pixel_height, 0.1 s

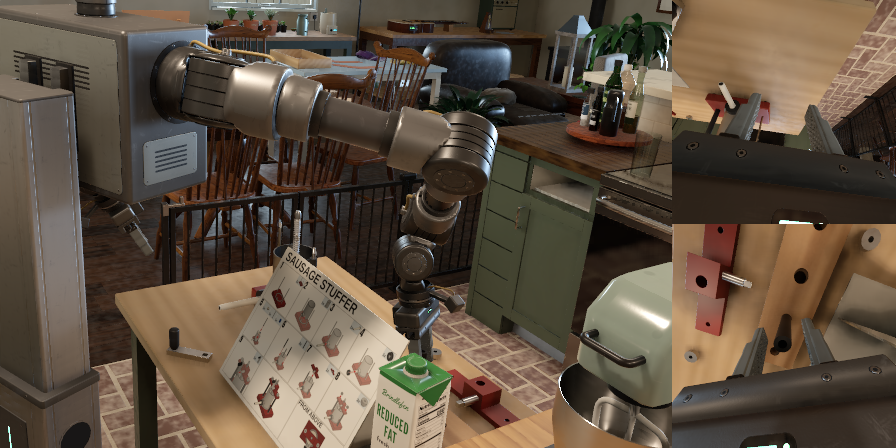R 215 723 1190, 19 98 -10, -46 0 -89, 44. L -401 677 1555, 45 87 21, -43 0 90, 56. Base. Camera 852, 2 36 93, 100 -7 0

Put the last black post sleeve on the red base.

R422364122500500500500 L143243175
